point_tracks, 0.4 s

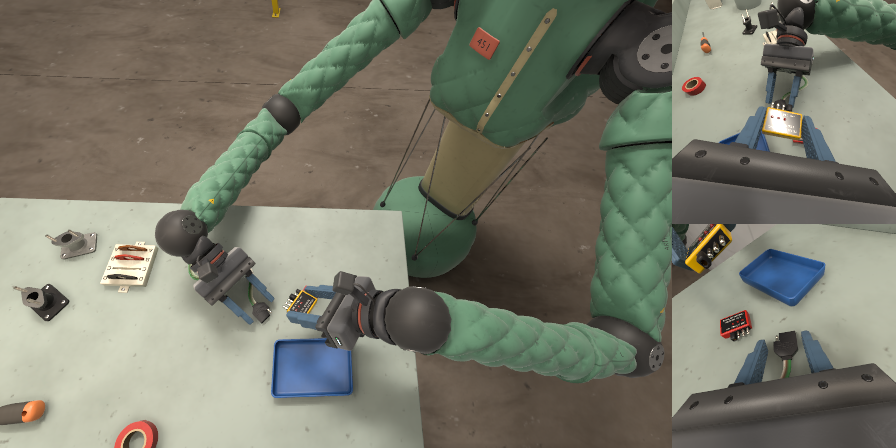R -161 171 631, 61 74 28, -64 67 -38, 48. L -57 141 541, -81 5 59, 45 -58 67, 49. Camera 660, 3 -48 -88
0: (215.1, 265.3, 0.597)
1: (268.9, 293.7, 0.644)
2: (244.6, 319.2, 0.618)
10: (361.1, 310.9, 0.470)
11: (312.6, 288.8, 0.564)
12: (292.2, 318.5, 0.518)

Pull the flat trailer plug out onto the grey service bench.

0: (207.9, 241.0, 0.561)
1: (265.5, 273.1, 0.607)
2: (239.5, 299.2, 0.581)
10: (367.0, 327.2, 0.466)
11: (311.3, 308.7, 0.549)
12: (299.7, 340.8, 0.512)
